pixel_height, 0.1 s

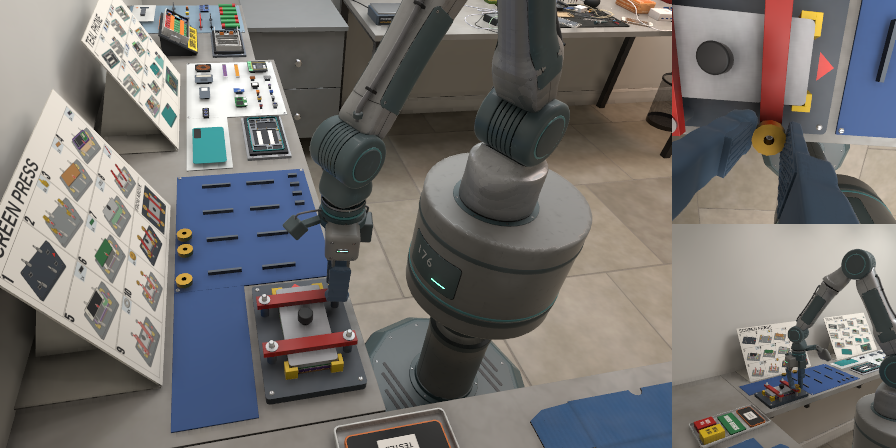R 40 597 574, 1 100 4, -1 -4 100, 25. Base. Camera 657, 4 64 77, 100 -6 0

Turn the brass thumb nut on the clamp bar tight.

R340279061500562500492 B500500500
